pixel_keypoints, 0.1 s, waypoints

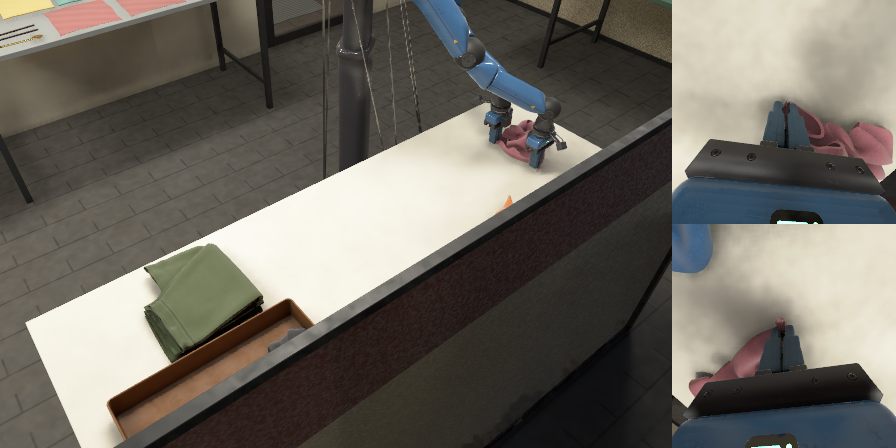R 694 -213 1996, 5 70 71, -78 47 -41, 7. L 582 -314 2104, 4 70 71, 78 -47 41, 8. Base. Camera 1246, 0 -72 -69

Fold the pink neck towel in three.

R705354481701393484694400481 L660315486657356486654360488 B500499500
